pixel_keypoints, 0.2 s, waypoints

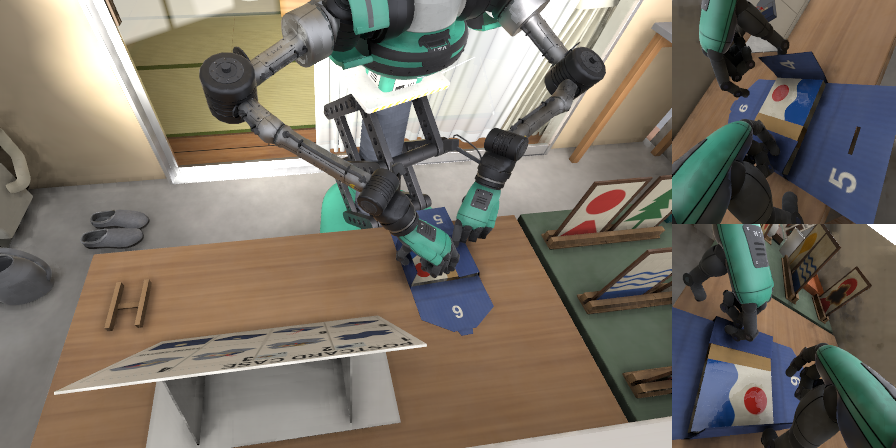R 185 86 745, 4 68 73, 96 17 -22, 46, tips 15 5 119, 14 89 121, 6 44 74, -10 40 66, -21 39 60. L 285 19 843, 2 54 84, 44 -77 47, 30, tips 16 -16 107, 16 -78 107, 6 -44 74, -10 -40 66, -22 -39 60. Base. Camera 695, 2 -61 -79

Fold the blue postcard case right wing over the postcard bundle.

R610509489577563491620569497t499485504i501515503m500500500r500500500l500500500 L636468502624498504617526501t500500500i500499501m500500500r500500500l501500500 B500500500
